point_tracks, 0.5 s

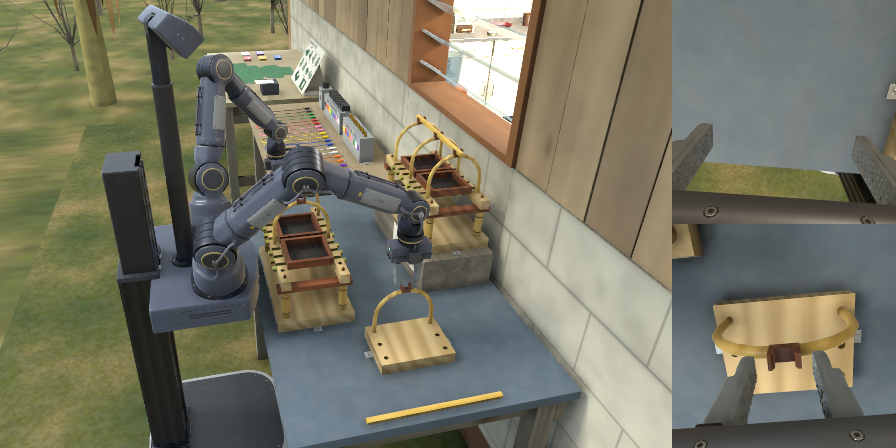R 192 150 1539, -2 87 50, 97 -11 22, 44. L -215 -137 2093, -1 87 49, 25 48 -84, 110. Base. Camera 1093, 1 -87 -50
0: (409.0, 240.6, 1.480)
1: (394.4, 279.6, 1.532)
2: (416.4, 276.6, 1.546)
10: (275.8, 156.1, 2.033)
11: (279.9, 193.8, 2.038)
12: (274.3, 178.9, 2.147)
base: (0.000, 0.000, 0.000)

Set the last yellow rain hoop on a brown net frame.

0: (408.4, 246.8, 1.487)
1: (394.0, 285.2, 1.541)
2: (416.0, 282.1, 1.554)
10: (275.9, 156.1, 2.033)
11: (280.0, 193.8, 2.038)
12: (274.3, 178.9, 2.147)
